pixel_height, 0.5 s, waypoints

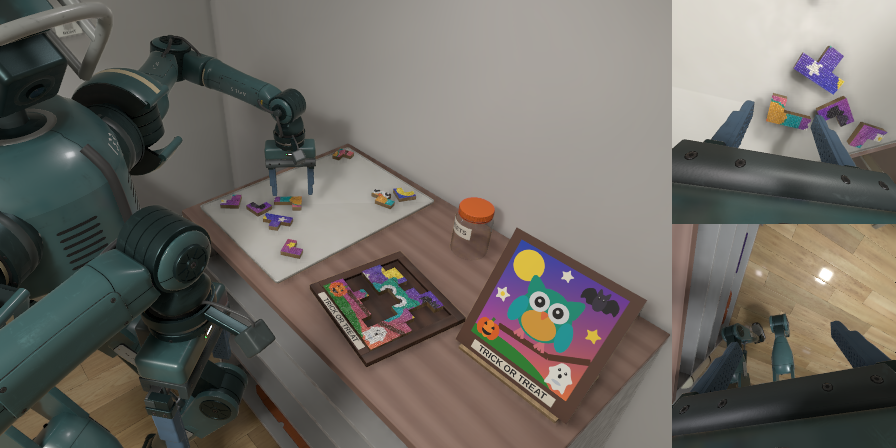R -145 505 349, 0 100 0, -20 0 -98, 110. L -97 696 1033, 0 100 -1, -100 0 -6, 72. Base. Camera 756, 0 61 79, 100 -1 0

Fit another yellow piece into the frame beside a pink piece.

R200391251 L286188046500505501500 B500500500
